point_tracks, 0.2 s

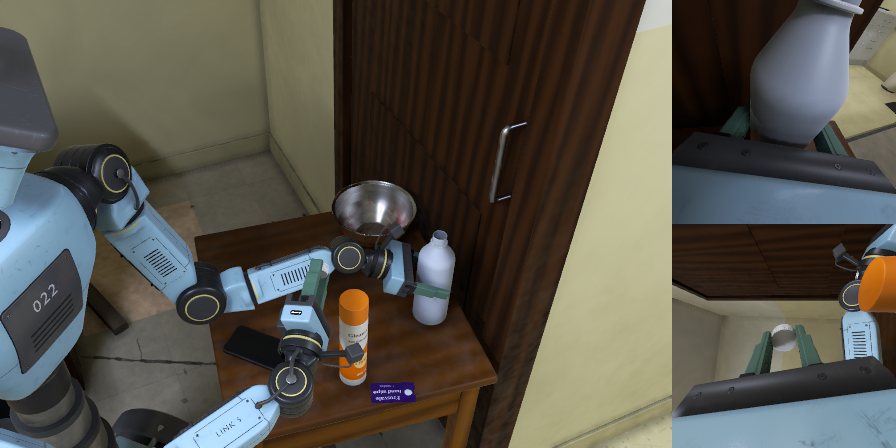R -28 83 1160, 19 -81 56, 22 59 78, 32. L 217 114 1431, 95 25 21, -2 67 -74, 72. Camera 1818, -1 -74 -67
0: (302.7, 336.3, 1.094)
1: (314.3, 263.8, 1.140)
2: (321.8, 280.2, 1.181)
10: (385.7, 263.9, 1.406)
11: (441.6, 294.5, 1.397)
12: (437.4, 262.0, 1.465)

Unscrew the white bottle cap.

0: (304.7, 337.1, 1.101)
1: (319.7, 268.3, 1.152)
2: (321.1, 273.9, 1.169)
10: (385.5, 264.8, 1.407)
11: (441.2, 294.2, 1.400)
12: (437.4, 263.9, 1.463)
